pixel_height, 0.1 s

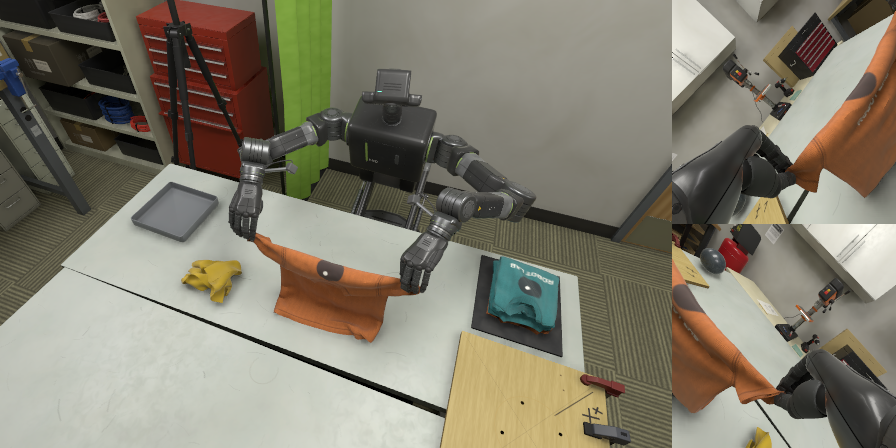R -207 782 686, -11 95 -30, 0 -30 -95, 0, tips 15 42 125, 19 54 126, 5 47 126, -13 47 122, -27 49 110. L 191 780 534, -12 94 -31, 69 31 66, 1, tips 16 -37 126, 20 -52 126, 4 -53 126, -12 -48 122, -27 -49 109. Base. Camera 1026, 2 73 68, 100 -2 0

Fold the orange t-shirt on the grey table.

R255233228503500499500t505533483i501479491m501490494r500501500l500500500 L406281231504500499499t504464483i499521491m500510495r500499500l500500500 B500500500
